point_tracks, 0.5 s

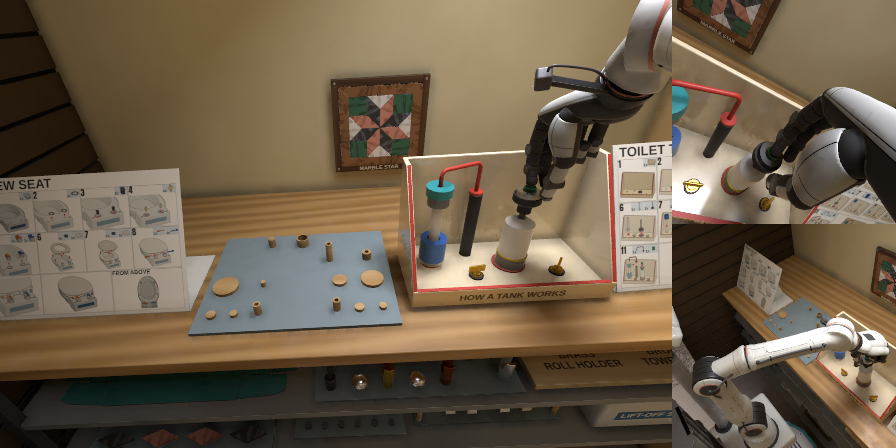R 376 -75 611, 5 82 57, 19 -57 80, 25, tips 21 43 177, 33 88 177, 9 90 178, -14 57 94, -30 55 84. Base. Camera 531, -5 -84 -54
0: (565.3, 115.6, 0.542)
1: (546.5, 188.0, 0.593)
2: (538.8, 176.2, 0.629)
3: (0.021, 0.043, 0.177)
4: (0.033, 0.088, 0.177)
5: (0.009, 0.090, 0.178)
6: (-0.014, 0.057, 0.094)
7: (-0.030, 0.055, 0.084)
base: (0.000, 0.000, 0.000)

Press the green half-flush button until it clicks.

0: (563.9, 118.2, 0.545)
1: (546.8, 190.9, 0.591)
2: (538.4, 179.0, 0.631)
3: (0.021, 0.042, 0.177)
4: (0.034, 0.094, 0.180)
5: (0.009, 0.091, 0.178)
